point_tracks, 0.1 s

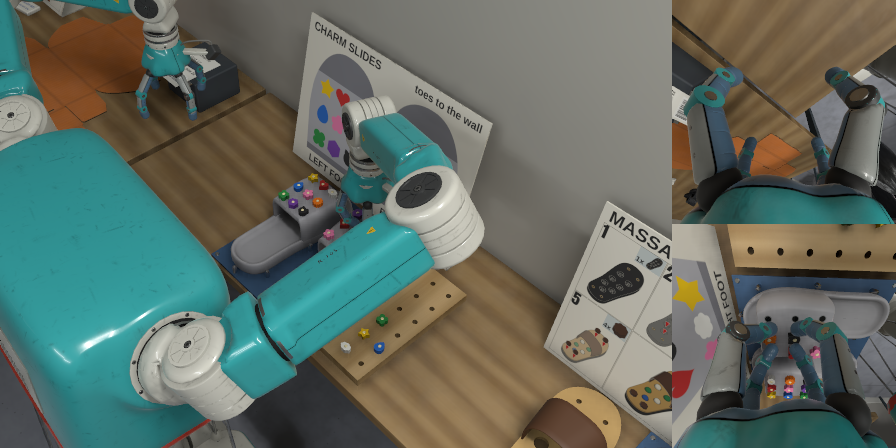R 52 -4 1328, 1 69 72, -100 -2 3, 24, tips 0 -19 123, 19 0 123, 0 18 122, -19 0 123. L -303 -233 1486, 0 69 73, 67 54 -51, 109, tips 0 61 123, 61 0 123, 0 -61 123, -61 0 123. Base. Camera 1075, -1 -69 -73
0: (367.5, 167.2, 1.241)
1: (379.1, 220.8, 1.327)
2: (352.8, 220.3, 1.329)
3: (0.000, -0.019, 0.123)
4: (0.019, 0.000, 0.123)
5: (0.000, 0.018, 0.122)
6: (-0.019, 0.000, 0.123)
10: (162.1, 43.0, 1.398)
11: (192.3, 114.1, 1.452)
12: (153.5, 82.4, 1.519)
13: (0.000, 0.061, 0.123)
14: (0.061, 0.000, 0.123)
15: (0.000, -0.061, 0.123)
16: (-0.061, 0.000, 0.123)
base: (0.000, 0.000, 0.000)

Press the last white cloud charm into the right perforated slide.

0: (362.2, 186.8, 1.208)
1: (375.0, 240.6, 1.294)
2: (346.9, 239.9, 1.295)
3: (0.000, -0.020, 0.124)
5: (0.000, 0.019, 0.123)
6: (-0.020, 0.000, 0.123)
10: (162.2, 43.1, 1.398)
11: (192.2, 114.1, 1.452)
12: (153.6, 82.4, 1.518)
